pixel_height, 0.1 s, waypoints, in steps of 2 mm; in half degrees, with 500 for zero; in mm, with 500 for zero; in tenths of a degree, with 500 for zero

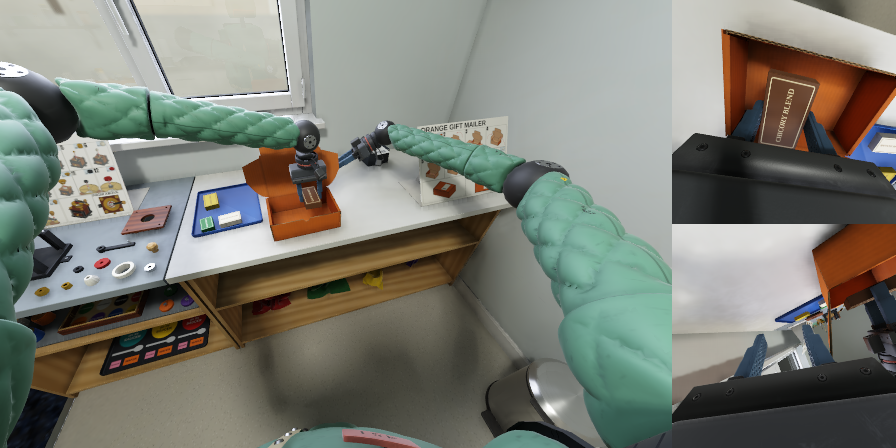R 14 438 834, -84 52 -12, 3 -18 -98, 50. L -89 462 636, 0 100 0, -95 0 -30, 54. Base. Camera 1346, 0 68 73, 100 0 0

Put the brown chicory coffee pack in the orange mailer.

R339162454500501499500 L313195442501499500498 B500500501
